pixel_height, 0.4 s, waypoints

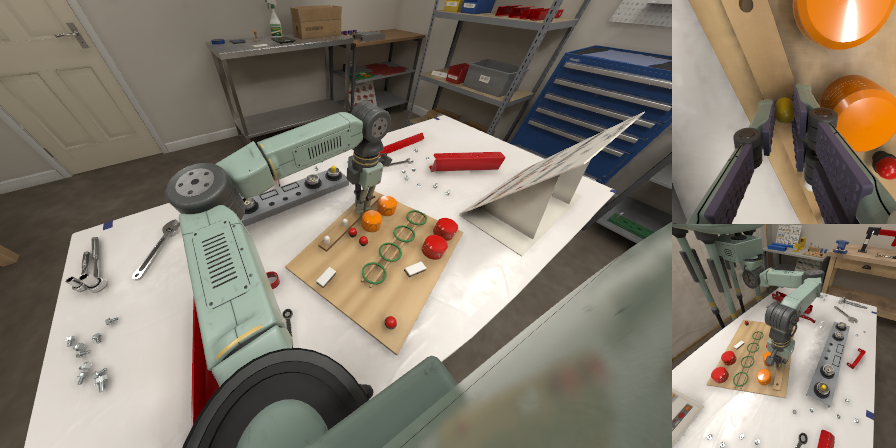R 75 459 498, 0 100 0, 53 0 -85, 14. Base. Head -29 48. Camera 504, 0 74 67, 100 0 0

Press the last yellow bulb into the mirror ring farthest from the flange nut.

R360200057500499500486 B499500500 E500500
